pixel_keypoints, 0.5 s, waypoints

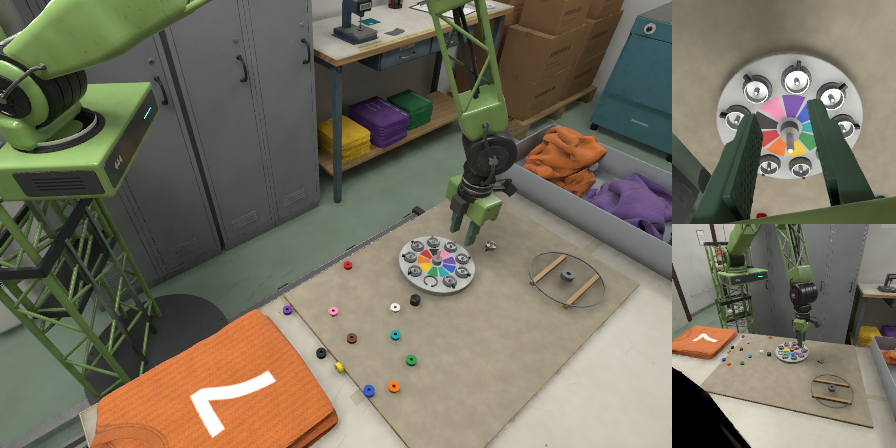R 285 30 915, 1 73 68, 46 61 -65, 38. Base. Camera 741, -1 -73 -68

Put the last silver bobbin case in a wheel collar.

R668460567646506560663528562 B500500500
